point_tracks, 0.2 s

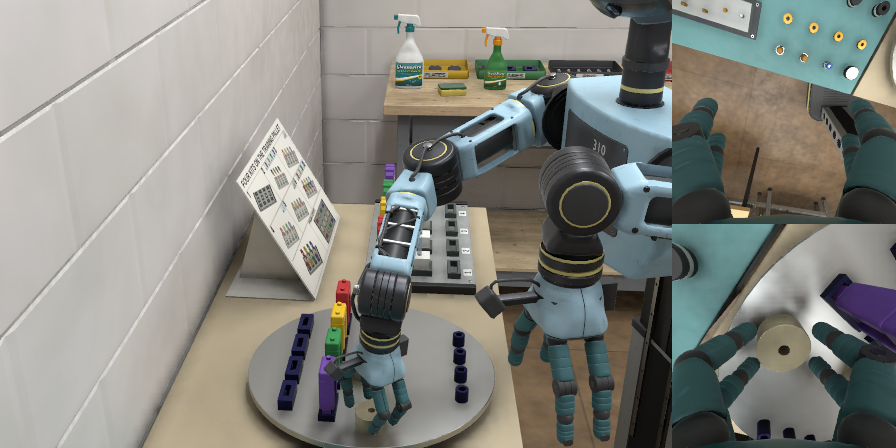R 55 287 1262, -6 85 52, -56 -46 69, 47, tips 19 -31 131, 19 32 131, -19 32 132, -19 -32 131. L 227 169 836, 2 91 42, -16 -41 90, 112, tips 19 66 131, 19 -66 131, -19 -66 131, -19 66 131. Base. Camera 843, -2 -91 -42
0: (377.3, 348.2, 1.199)
1: (383.5, 421.2, 1.239)
2: (358.1, 394.3, 1.285)
3: (0.019, -0.031, 0.131)
4: (0.019, 0.032, 0.131)
5: (-0.019, 0.032, 0.132)
6: (-0.019, -0.032, 0.131)
10: (566.7, 285.4, 0.786)
11: (530.6, 352.1, 0.895)
12: (582.9, 428.0, 0.777)
13: (0.019, 0.066, 0.131)
14: (0.019, -0.066, 0.131)
15: (-0.019, -0.066, 0.131)
16: (-0.019, 0.066, 0.131)
base: (0.000, 0.000, 0.000)

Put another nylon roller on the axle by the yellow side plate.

0: (377.9, 353.3, 1.203)
1: (382.1, 424.2, 1.246)
2: (360.0, 400.8, 1.286)
3: (0.019, -0.026, 0.131)
4: (0.019, 0.027, 0.131)
5: (-0.019, 0.027, 0.132)
6: (-0.019, -0.027, 0.131)
10: (566.7, 285.3, 0.786)
11: (530.7, 352.1, 0.895)
12: (583.1, 427.9, 0.777)
